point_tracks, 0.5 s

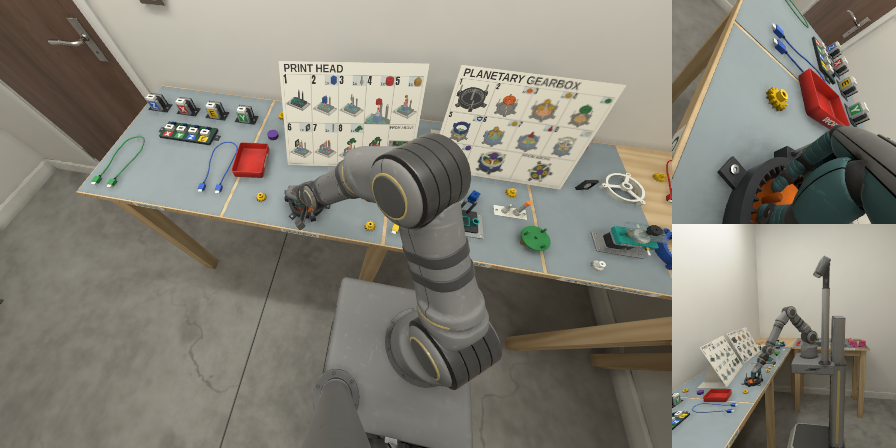R -111 -57 779, 6 36 93, -75 -60 28, 6, tips 13 26 104, 13 52 105, 5 37 55. Base. Camera 686, 0 -46 -89
0: (289.8, 184.8, 0.667)
1: (301.5, 206.9, 0.776)
2: (295.5, 201.9, 0.783)
3: (0.013, 0.026, 0.104)
4: (0.013, 0.052, 0.105)
5: (0.005, 0.037, 0.055)
base: (0.000, 0.000, 0.000)

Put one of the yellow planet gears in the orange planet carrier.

0: (286.8, 176.3, 0.636)
1: (299.7, 200.8, 0.744)
2: (293.0, 195.4, 0.752)
3: (0.013, 0.025, 0.104)
4: (0.013, 0.053, 0.105)
5: (0.005, 0.037, 0.060)
